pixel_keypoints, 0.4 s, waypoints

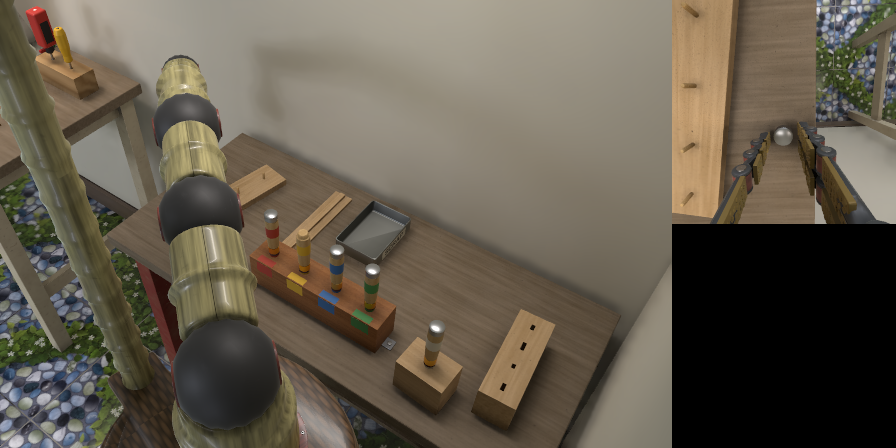R -343 -137 1577, -1 70 71, -82 -42 40, 38. Camera 1871, 1 -70 -72

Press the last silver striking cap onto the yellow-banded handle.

R358366505373429505357416505
